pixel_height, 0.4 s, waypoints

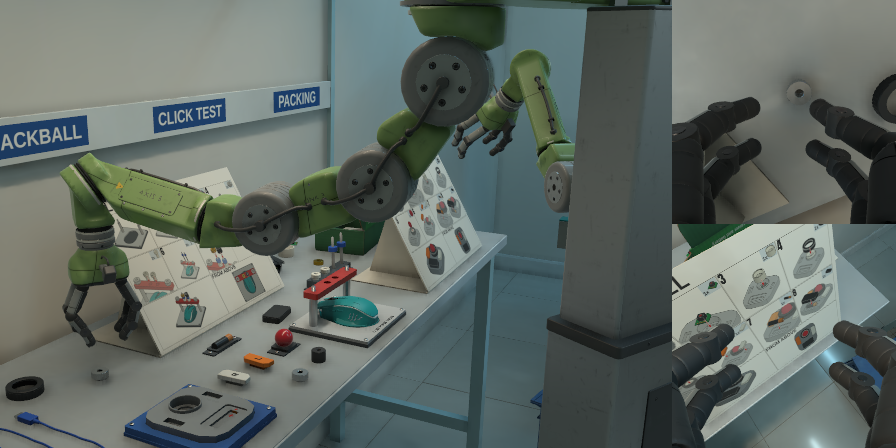R 331 257 1714, -31 74 59, 88 0 47, 74, tips 18 -45 146, 18 45 147, -18 45 147, -18 -45 147. L -380 484 1131, 2 100 0, -88 2 -48, 37, tips 18 27 147, 18 -26 147, -18 -26 147, -18 27 146. Base. Camera 562, 0 25 97, 100 -1 0

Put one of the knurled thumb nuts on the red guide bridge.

R474146305500498500499t500500500i500500500m500499500r500500500 L093345053499511502499t500499500i500501500m500501500r500500500 B500500500
